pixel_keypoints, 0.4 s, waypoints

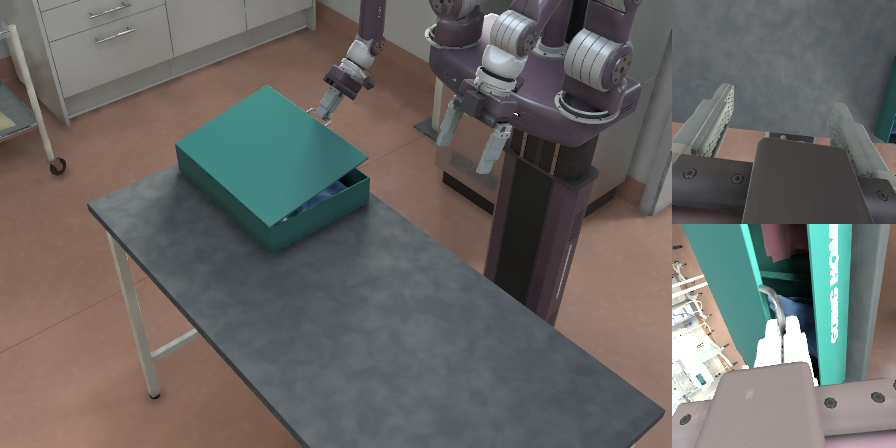R -35 -288 2074, -55 82 13, 54 23 81, 6. L 229 -127 1415, -30 84 44, -60 -53 60, 92. Base. Camera 1317, 0 -75 -66

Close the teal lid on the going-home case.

R513298515486352516489356512 L652301500605371500648415500 B500500500
